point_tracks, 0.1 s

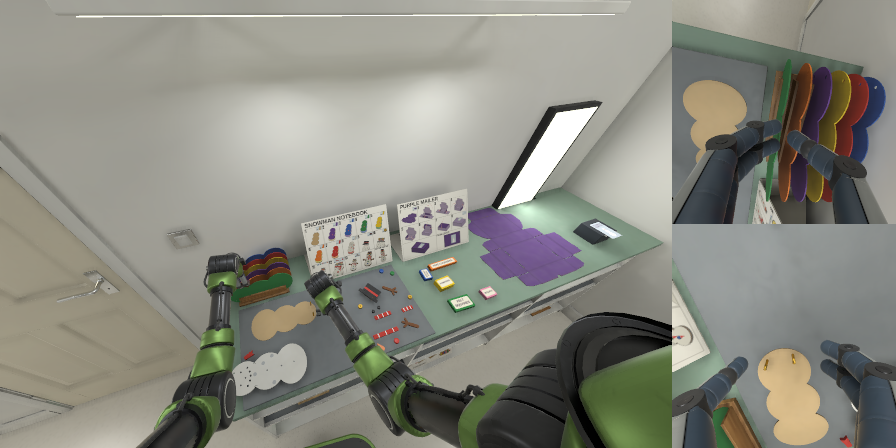R -64 311 935, 0 74 68, 16 67 -73, 79, tips 0 -49 146, 12 48 147, -12 48 147. L -367 224 927, 3 64 77, -42 -69 59, 6, tips 0 12 145, 12 -11 146, -12 -11 146. Base. Camera 1819, 0 -73 -68
0: (317.7, 283.6, 0.854)
1: (317.8, 289.5, 0.971)
2: (320.5, 312.0, 0.899)
3: (0.000, -0.049, 0.146)
4: (0.012, 0.048, 0.147)
5: (-0.012, 0.048, 0.147)
10: (231.6, 264.0, 0.835)
11: (242.2, 276.4, 0.935)
12: (243.5, 281.8, 0.919)
13: (0.000, 0.012, 0.145)
14: (0.012, -0.011, 0.146)
15: (-0.012, -0.011, 0.146)
base: (0.000, 0.000, 0.000)

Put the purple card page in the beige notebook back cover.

0: (318.0, 283.7, 0.853)
1: (318.0, 289.6, 0.970)
2: (320.8, 312.1, 0.898)
10: (231.8, 264.1, 0.833)
11: (242.3, 276.5, 0.934)
12: (243.6, 282.0, 0.918)
base: (0.022, 0.023, -0.067)
